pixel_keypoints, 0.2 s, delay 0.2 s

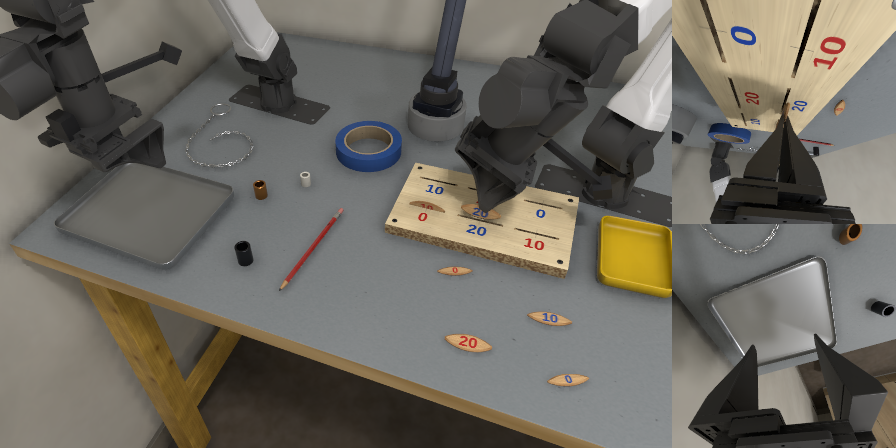R -277 -102 769, 6 69 72, 85 35 -40, 75. L 210 -26 751, -43 50 75, -39 64 -66, 3. Camera 568, -5 -71 -70

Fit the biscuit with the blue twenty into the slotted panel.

L712395502649479506651467502
